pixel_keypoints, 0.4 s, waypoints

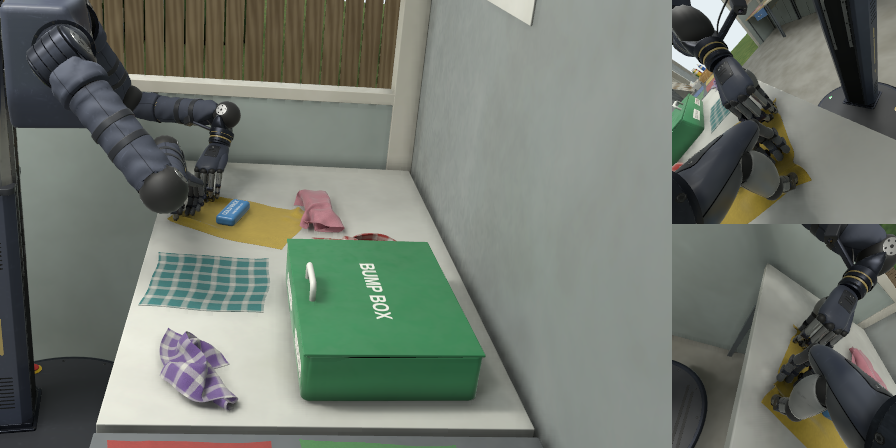R -393 -29 2068, -8 92 39, 28 -36 89, 23, tips 15 28 125, 21 63 126, 4 69 126, -13 65 121, -28 65 109. L -348 -79 2194, -8 92 39, 26 -36 90, 28, tips 15 -25 125, 21 -71 126, 4 -65 125, -13 -63 122, -28 -68 109. Base. Camera 832, 8 -92 -39

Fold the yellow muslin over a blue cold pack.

R345415502342484504347479499t500509500i500491500m500499499r500492500l500492500 L370392499372453497367459503t500492500i500509499m500508500r500510500l500509500 B500500500
